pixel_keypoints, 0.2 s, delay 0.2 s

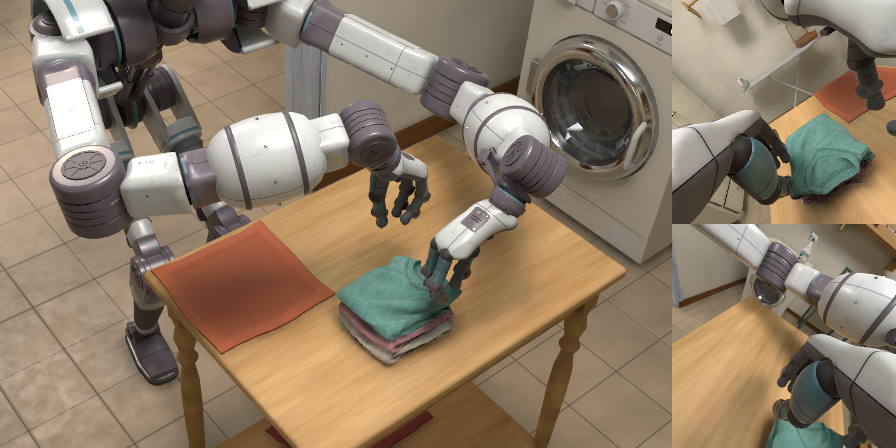R 102 -18 1740, -11 79 60, 78 -31 55, 22, tips 21 37 153, 30 79 155, 6 80 154. L 192 104 1644, -13 79 60, 77 -30 56, 22, tips 21 -37 153, 30 -79 154, 6 -79 154. Base. Camera 2073, 3 -75 -66

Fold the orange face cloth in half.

R555392506540477509560463509t500501500i500500500m500500500 L618517498617587501598604500t500500500i500500500m499499500
